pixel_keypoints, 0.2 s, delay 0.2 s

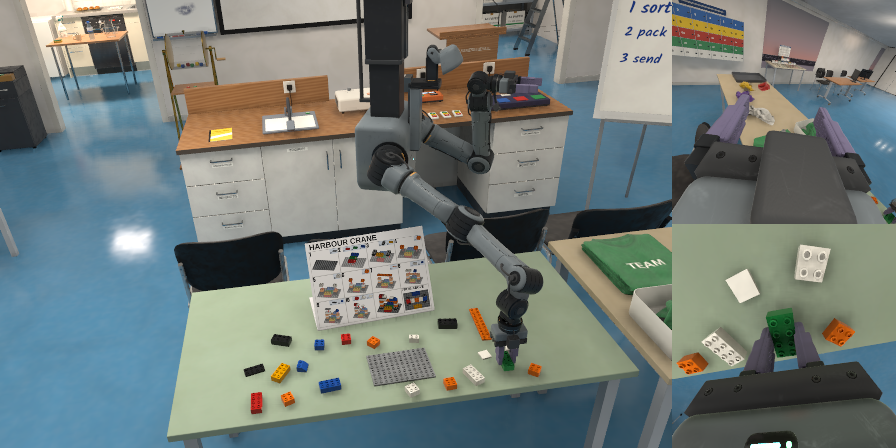R 515 407 1666, 7 87 49, 99 -10 4, 30. L 719 -497 1974, 90 15 -41, -43 45 -78, 94. Base. Camera 2014, -6 -87 -50

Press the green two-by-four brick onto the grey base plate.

R650643496643688499650689495 L664290500 B500500500
